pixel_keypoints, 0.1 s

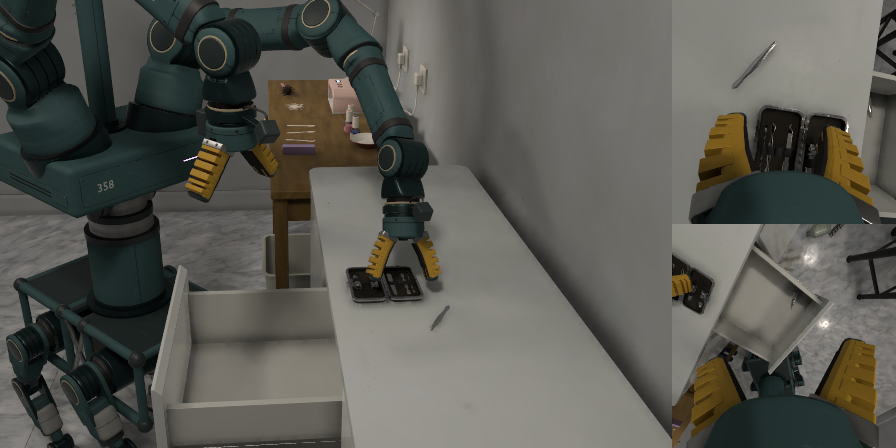R -145 -53 1003, -2 91 42, -64 32 -70, 87. L 113 87 1181, 0 100 -4, -99 -1 -12, 68. Camera 1363, 2 -91 -42

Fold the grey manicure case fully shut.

R394321500 L567482493542589492591588492
